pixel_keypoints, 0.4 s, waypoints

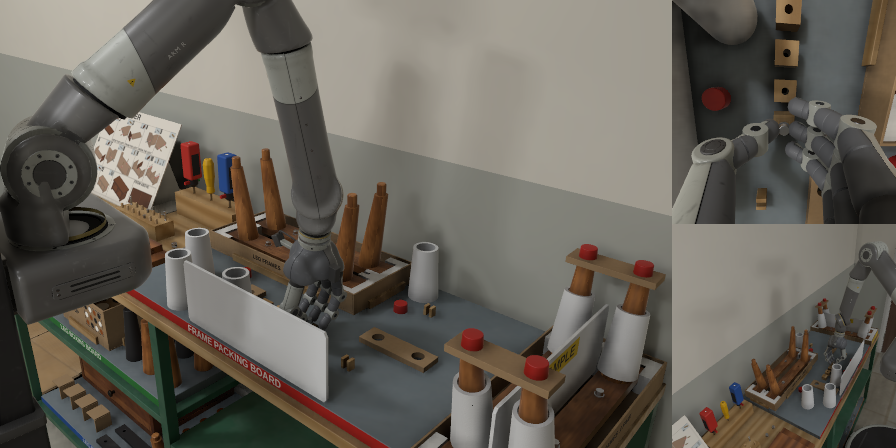R -54 181 1274, -8 84 53, 69 -34 64, 10, tips 0 -18 175, 30 13 177, 0 16 178, -30 13 177. Base. Camera 1515, 0 -92 -39

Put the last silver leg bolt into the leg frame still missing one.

R476552496469628498475622493t500504498i500499500m500495498r500499500 B500500500
